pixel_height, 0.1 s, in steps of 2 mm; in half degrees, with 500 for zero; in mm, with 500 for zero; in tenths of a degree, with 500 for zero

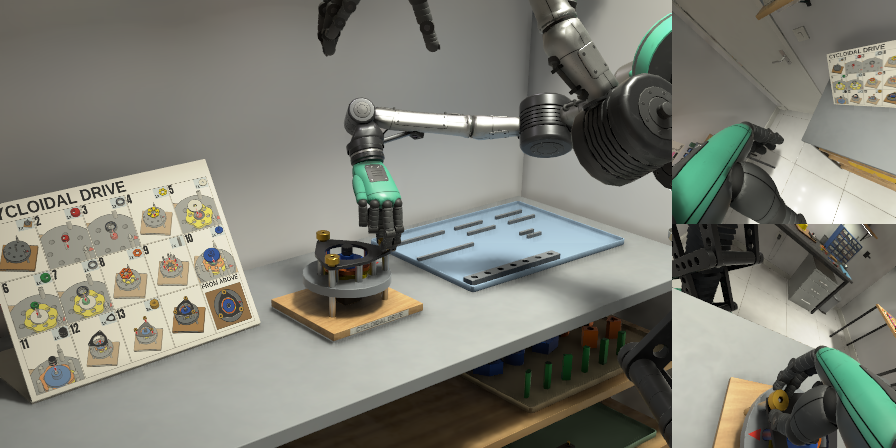R 84 641 1711, -1 100 1, 30 1 -96, 19, tips 14 29 124, 24 63 125, 7 63 125, -10 41 65, -21 39 59. L 51 207 1198, 0 100 0, 100 0 3, 96, tips 15 12 123, 21 -106 124, 4 -106 125, -13 -107 122, -28 -104 102. Base. Camera 1572, 0 34 94, 100 0 0

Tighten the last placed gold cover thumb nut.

R384239466499554500484t502518495i498491498m499493497r500500497l501500498 L380040683500500500500 B500500500
